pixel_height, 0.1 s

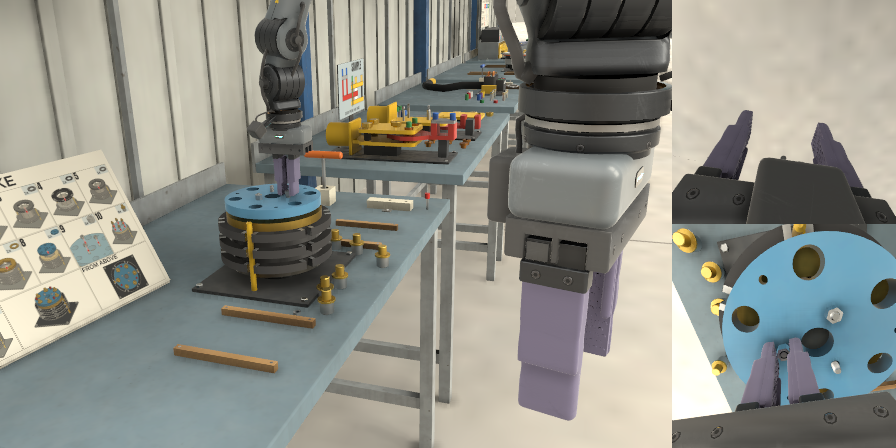R -106 336 1239, 0 100 0, -94 0 35, 14. L 124 191 321, 0 100 0, 56 0 83, 64. Base. Camera 523, -1 32 95, 100 3 0

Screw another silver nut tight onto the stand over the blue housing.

R287187187500510500494 B500500500
